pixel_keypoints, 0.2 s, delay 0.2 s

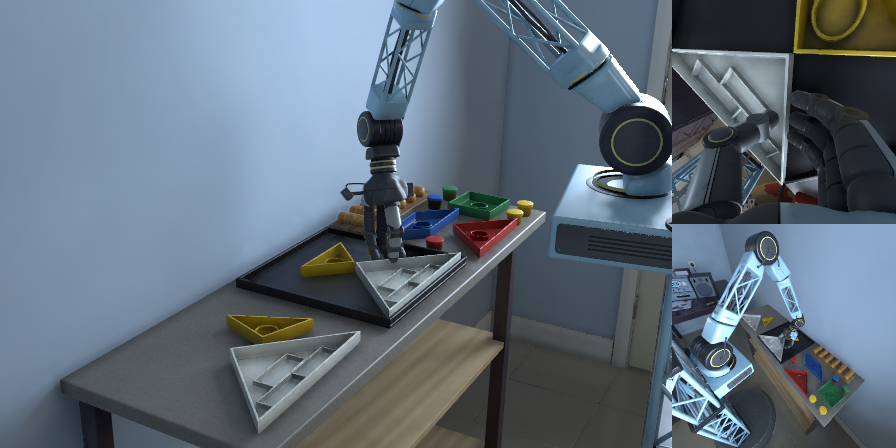R 121 63 1985, 8 100 1, -22 1 98, 13, tips 0 -19 175, 30 17 178, 0 17 178, -30 16 178. Camera 805, 0 -94 -35

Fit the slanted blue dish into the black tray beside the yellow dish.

R554428509561507509556506512t500500500i500499500m500500500r500501500
